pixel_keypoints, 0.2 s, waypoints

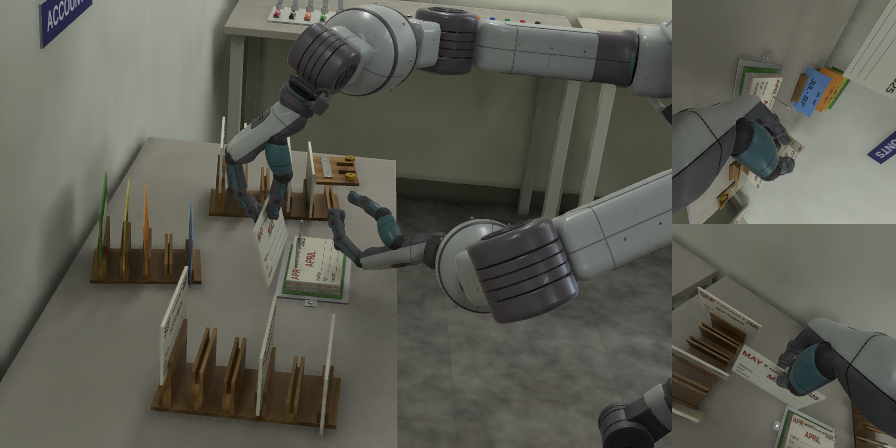R -109 -23 1639, 11 91 40, -99 8 10, 0, tips 21 50 153, 32 69 154, 6 67 154. L 20 -26 1890, -58 -73 35, 67 -68 -30, 23, tips 22 -36 153, 30 -79 155, 6 -80 154. Base. Camera 907, 8 -90 -42

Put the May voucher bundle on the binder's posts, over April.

R417354535445455532433459533t506536482i498483492m501483491 L550551500519463500501490501t500500500i500499500m500500500 B500500500
